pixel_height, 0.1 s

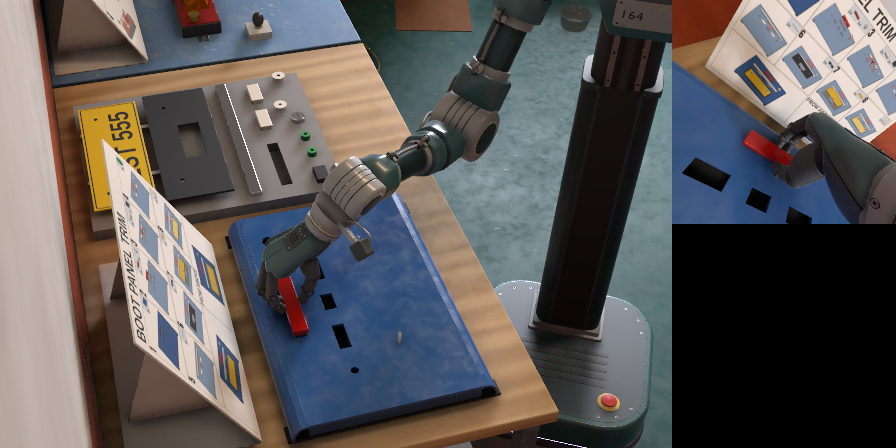R -59 1213 1128, 0 100 1, -96 0 -28, 20, tips 16 29 124, 24 64 126, 6 64 125, -10 43 56, -22 42 51. Base. Camera 1271, 1 68 73, 100 -1 0

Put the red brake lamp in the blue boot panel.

R290301053500500500485t501511497i499494498m500495498r500500501l501499501 B500500500
